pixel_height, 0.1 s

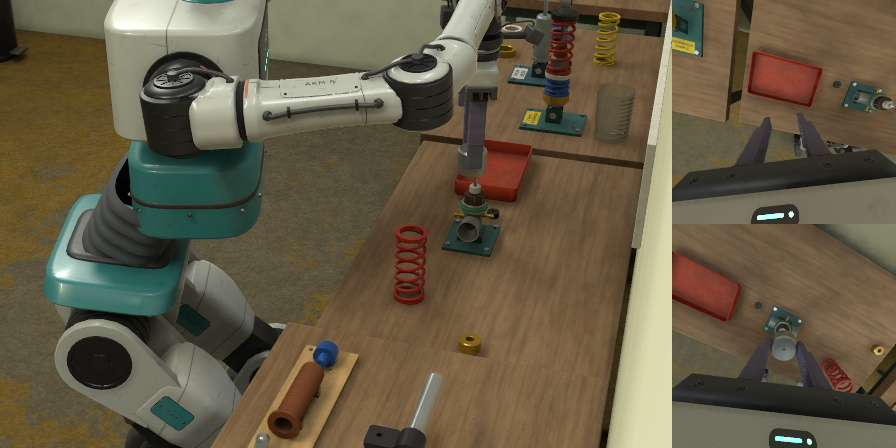R 221 770 1618, 0 100 0, 0 0 -100, 46. L 229 767 1863, 0 100 0, 8 0 -100, 48. Base. Camera 932, 0 49 87, 100 0 0

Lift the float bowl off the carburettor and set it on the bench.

R449165148500500500495 L462092165 B500500500
